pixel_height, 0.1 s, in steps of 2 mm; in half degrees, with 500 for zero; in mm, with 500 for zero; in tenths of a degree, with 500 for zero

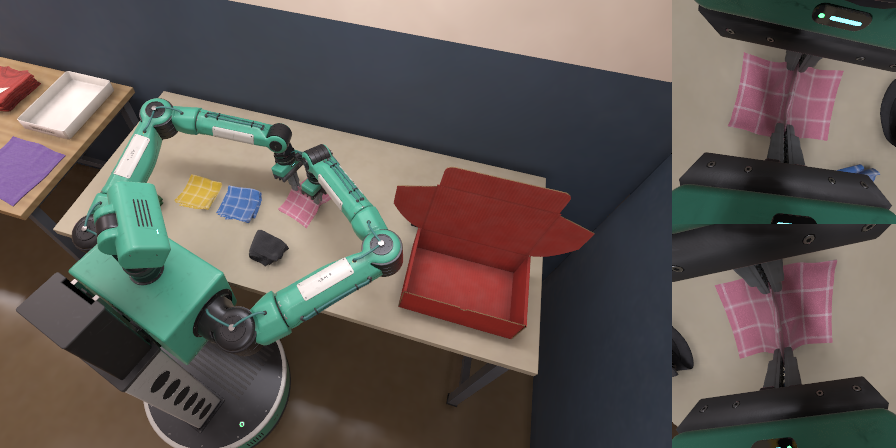R -52 1144 835, -2 100 1, 59 1 81, 3. L -130 1145 893, 19 97 -15, -59 -1 -81, 3. Base. Camera 2019, 1 84 54, 100 -1 0

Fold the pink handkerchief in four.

R317195447501500502502 L294182447502500503501 B500500500
